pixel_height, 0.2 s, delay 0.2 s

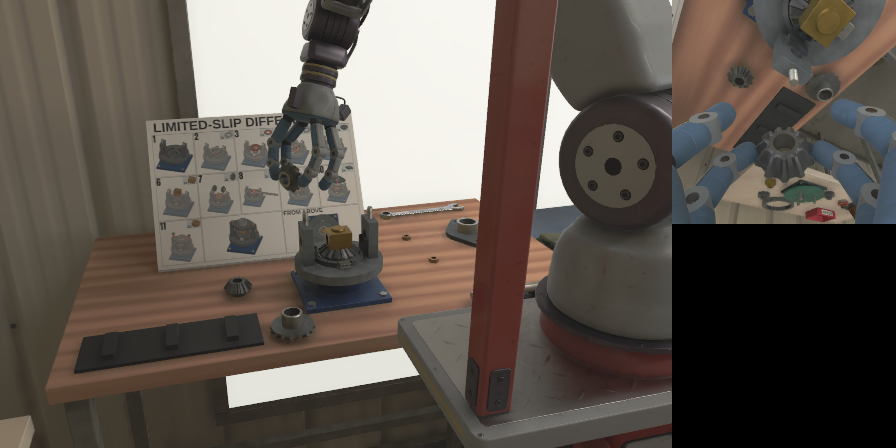R -68 279 921, -23 93 -27, 77 0 -64, 70, tips 18 -43 146, 18 43 147, -18 29 148, -18 -29 149. Base. Camera 496, -1 37 93, 100 2 0

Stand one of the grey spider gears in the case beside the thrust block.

R323191186499560501501t500501500i500500500m500489498r500511498
